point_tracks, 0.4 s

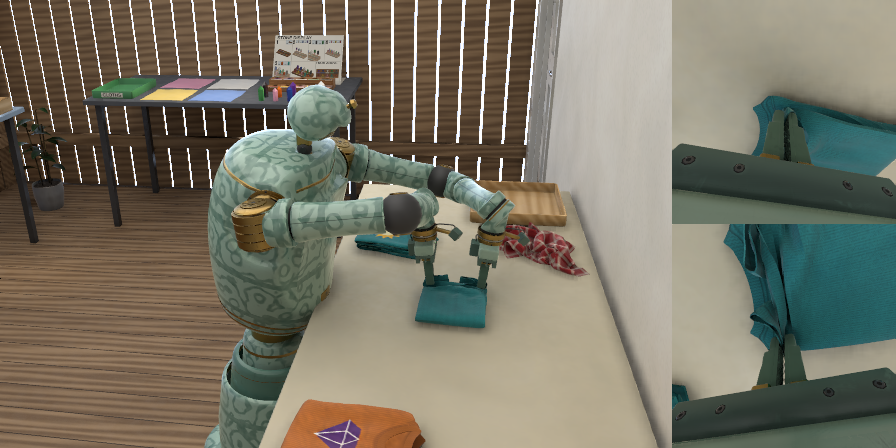R 248 144 1866, 16 91 37, -19 40 -90, 4. L 379 152 1841, -9 90 42, -20 40 -89, 4. Base. Camera 919, -3 -92 -40
0: (423.9, 236.4, 1.822)
1: (429.5, 275.6, 1.877)
2: (428.8, 279.9, 1.856)
10: (488.9, 240.1, 1.791)
11: (480.6, 283.4, 1.831)
12: (480.8, 279.2, 1.852)
base: (0.000, 0.000, 0.000)

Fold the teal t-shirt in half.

0: (423.8, 235.1, 1.829)
1: (429.7, 273.8, 1.887)
2: (428.7, 279.6, 1.856)
10: (488.6, 238.7, 1.797)
11: (480.6, 282.8, 1.832)
12: (480.8, 277.6, 1.859)
